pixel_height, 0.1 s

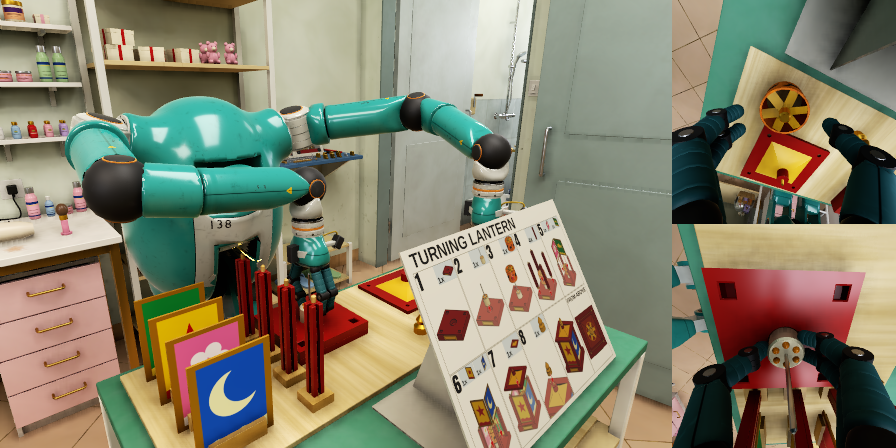R -51 397 727, 1 100 -5, 69 -4 -72, 31, tips 0 -24 145, 12 23 146, -12 26 147. L 305 349 827, 0 100 -1, -47 0 -88, 87, tips 0 52 146, 12 -52 147, -12 -52 147. Base. Camera 459, 0 30 95, 100 1 0

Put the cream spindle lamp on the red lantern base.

R309306061500500500486t500499500i500501500m500501500 L480262110500500500501t500500500i500500500m500500500 B500500500
